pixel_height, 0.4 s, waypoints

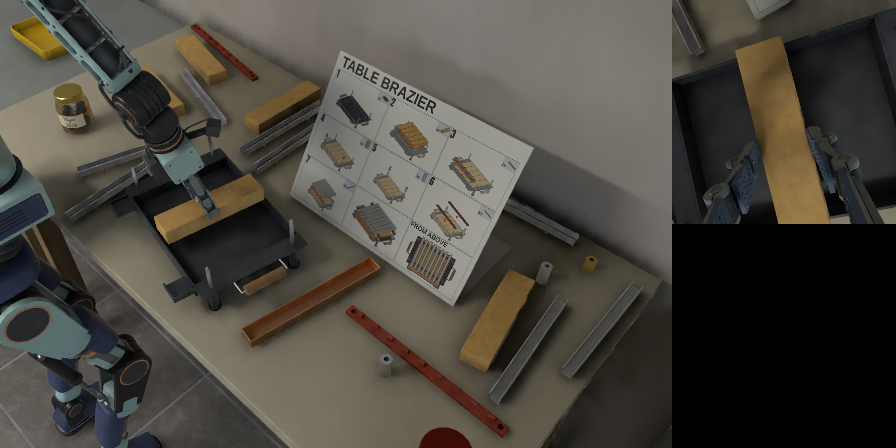R -251 852 876, 17 96 20, 58 7 -81, 53. Base. Camera 963, 0 72 69, 100 -1 0

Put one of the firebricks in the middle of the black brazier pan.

R202201103500500500488 B500500500
